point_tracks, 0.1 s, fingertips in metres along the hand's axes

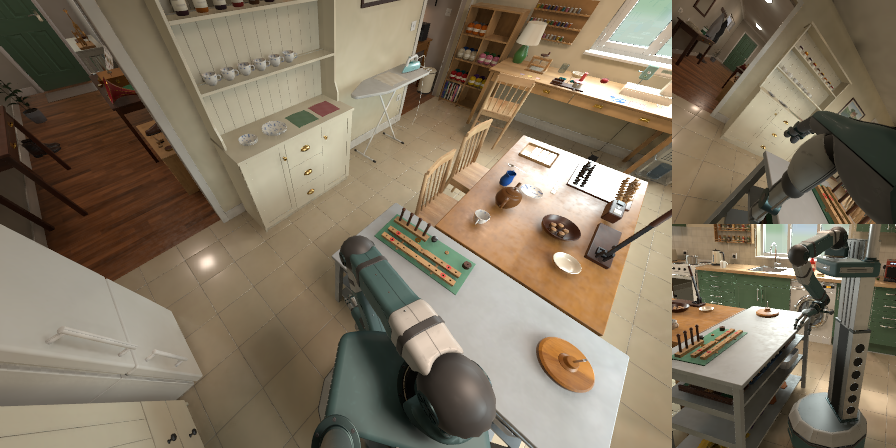R 64 355 890, -22 20 96, -32 -94 12, 96, tips 15 -12 123, 21 106 124, 4 106 125. Base. Head 12 53. Camera 1121, 0 -61 -80
0: (361.2, 318.5, 0.776)
1: (356.0, 326.8, 0.883)
2: (346.4, 297.9, 0.898)
3 thumb: (0.015, -0.012, 0.123)
4 index: (0.021, 0.106, 0.124)
5 middle: (0.004, 0.106, 0.125)
base: (0.000, 0.000, 0.000)
head: (0.215, 0.919)

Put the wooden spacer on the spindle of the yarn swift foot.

0: (361.4, 318.5, 0.776)
1: (356.2, 326.8, 0.883)
2: (346.5, 298.0, 0.897)
base: (0.013, -0.001, -0.112)
